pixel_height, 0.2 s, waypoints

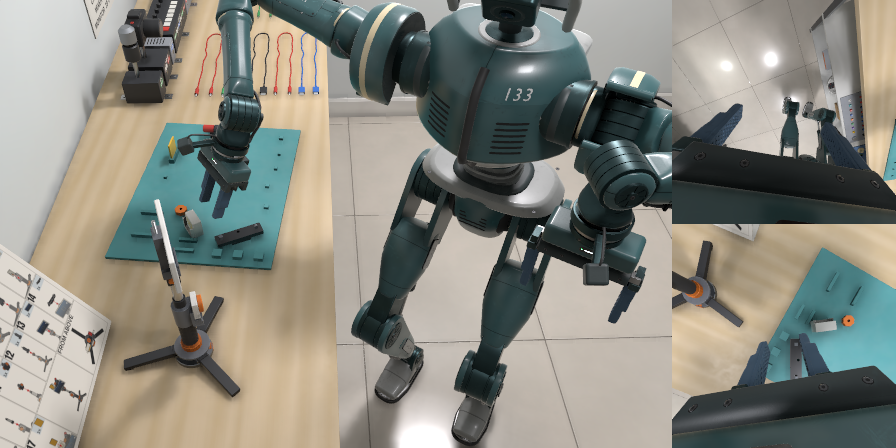R -247 870 910, -35 92 -16, -59 -8 81, 42. L 312 672 531, 0 100 0, -85 0 53, 110. Base. Camera 1025, 0 71 70, 100 0 0

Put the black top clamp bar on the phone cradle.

R219215098490515505500 L569292353500500500500 B500500500
